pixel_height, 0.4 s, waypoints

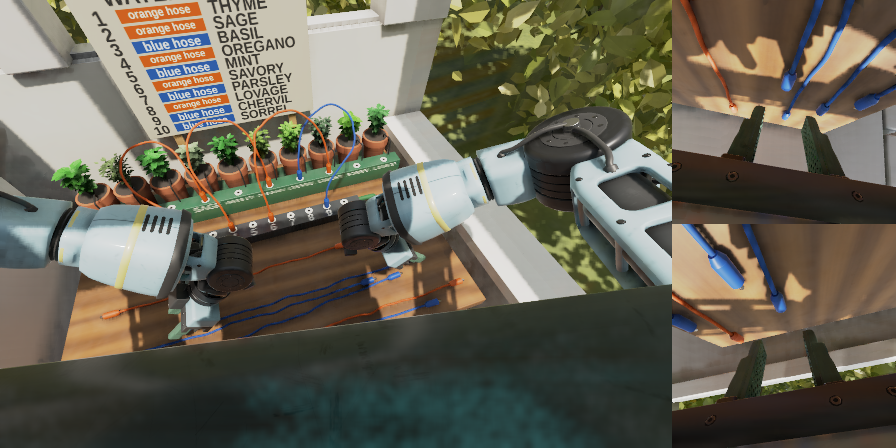R 179 555 345, 67 71 21, -29 -1 96, 40. L -313 559 181, -67 70 -23, 32 0 -95, 40. Base. Camera 619, 0 80 60, 100 0 0

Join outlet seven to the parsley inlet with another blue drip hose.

R410254031500500500481 L182323030500500500479 B500500500
